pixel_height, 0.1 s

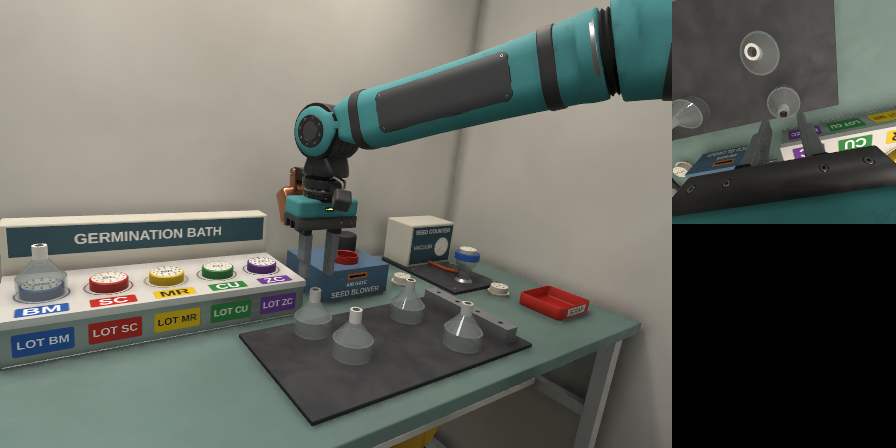R -11 234 678, 0 100 0, -84 0 -55, 36. Base. Camera 354, 2 22 97, 100 -9 0

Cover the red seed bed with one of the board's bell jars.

R316271115500500500500 B500500500
